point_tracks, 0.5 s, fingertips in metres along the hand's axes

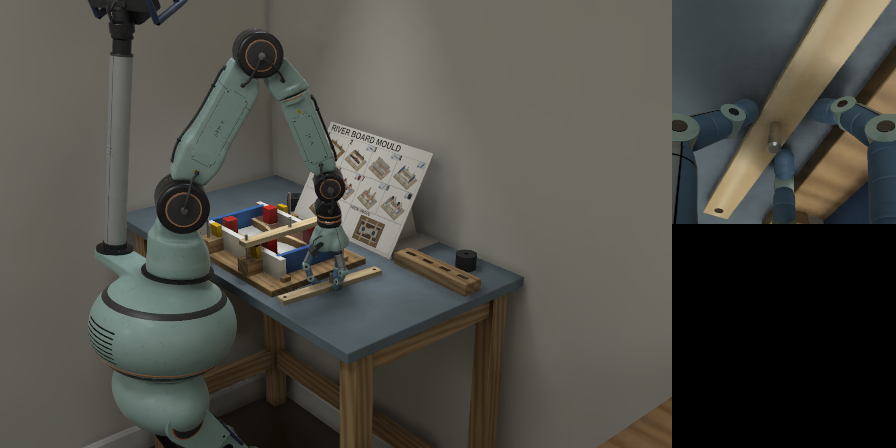R -16 139 2104, 0 93 37, -58 -30 76, 47, tips 0 -31 147, 28 16 147, -28 16 146. Base. Camera 931, 0 -93 -37
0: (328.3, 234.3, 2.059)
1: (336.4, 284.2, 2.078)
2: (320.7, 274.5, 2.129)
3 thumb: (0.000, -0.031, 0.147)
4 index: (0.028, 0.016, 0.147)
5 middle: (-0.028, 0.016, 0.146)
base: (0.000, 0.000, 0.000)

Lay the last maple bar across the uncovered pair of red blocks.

0: (328.3, 234.3, 2.059)
1: (331.0, 280.8, 2.096)
2: (326.0, 277.7, 2.112)
3 thumb: (0.000, -0.012, 0.140)
4 index: (0.005, 0.002, 0.137)
5 middle: (-0.006, 0.003, 0.138)
